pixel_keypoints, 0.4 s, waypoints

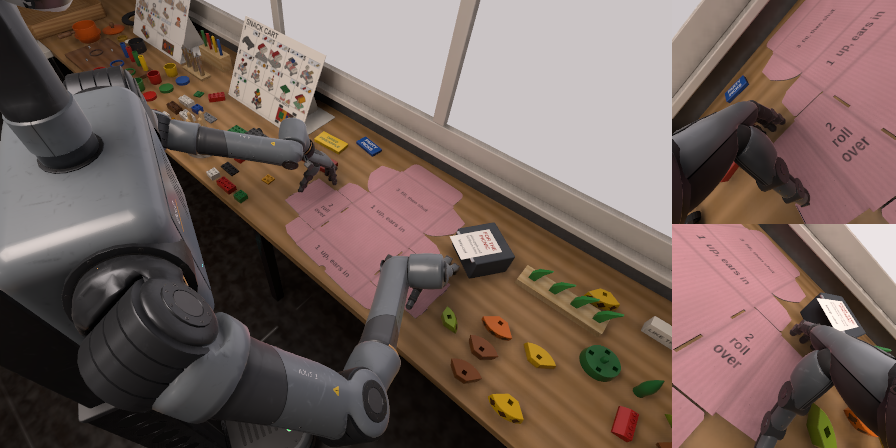R 233 165 1005, -6 68 73, 63 -54 56, 96, tips 17 -37 106, 32 130 106, 6 131 108, -21 131 104. L -58 -127 1215, -18 69 70, -81 30 -51, 96, tips 17 13 122, 29 -106 123, 6 -107 125, -18 -107 121. Base. Camera 1710, 0 -62 -79

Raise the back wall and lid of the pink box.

R592562499570625499592582499t500500500i500501500m500500499r500500500 L482401499460455499490440499t500500500i500500500m500500500r500500500
